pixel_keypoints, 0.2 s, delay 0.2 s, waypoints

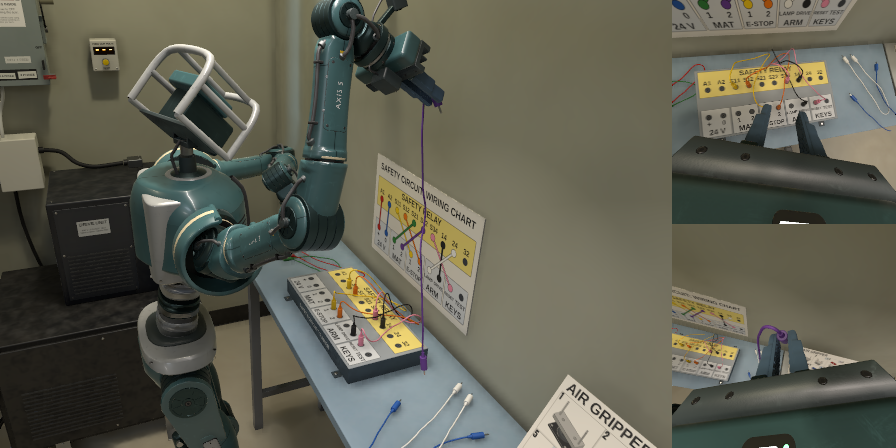R 157 -211 891, 74 40 53, 61 -8 -79, 13. L -33 39 1428, 54 75 38, 6 42 -90, 36. Base. Camera 1774, 3 -91 -42

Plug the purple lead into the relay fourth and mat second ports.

R543245500590310495598306506 L461469501487528500486514500 B500500500
